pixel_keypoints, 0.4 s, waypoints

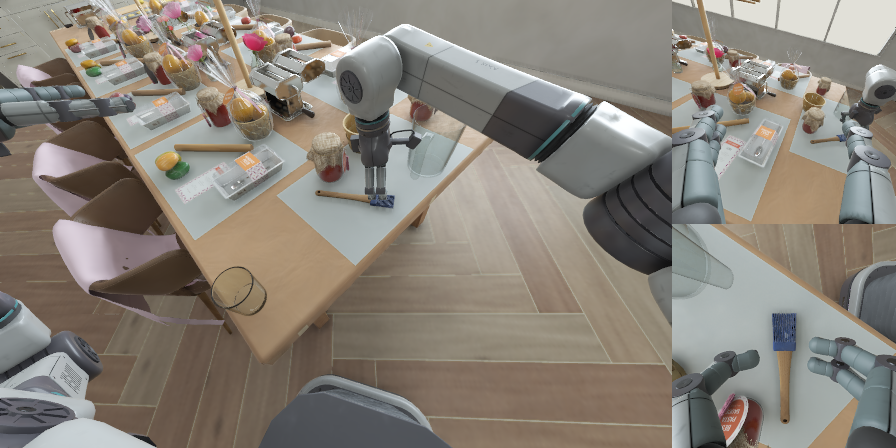R 104 -93 526, 24 56 80, -20 83 -52, 47, tips 0 -33 129, 12 32 130, -12 31 131. L -334 -168 312, 52 -51 69, 86 28 -43, 126, tips 0 75 145, 12 -74 147, -12 -74 147. Camera 1210, -10 -55 -83

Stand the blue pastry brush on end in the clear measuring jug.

R549413599546449589543483588t500501500i500499500m500498500 L127342500
